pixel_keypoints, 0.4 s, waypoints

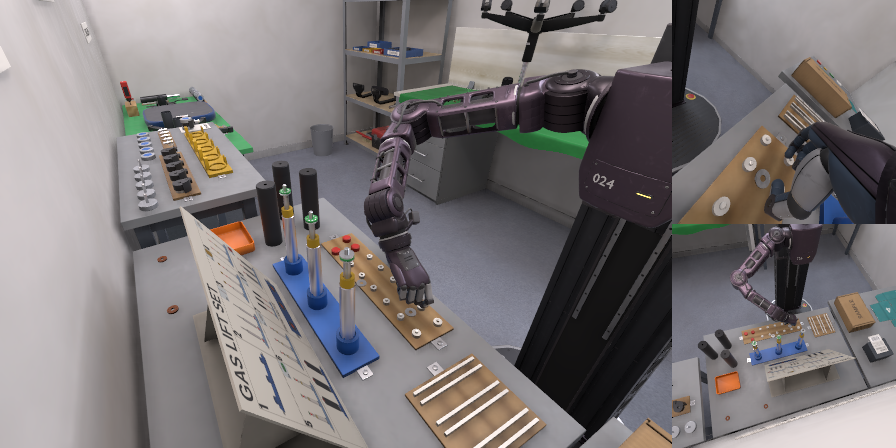R 157 155 708, 3 84 55, 48 47 -74, 18, tips 14 18 91, 14 61 92, 5 36 63, -9 34 56, -18 33 50. Base. Camera 561, -2 -84 -54

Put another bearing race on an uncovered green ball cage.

R579564532569622525578636532t500500500i500500500m500500500r500500499l500500500 B500500500
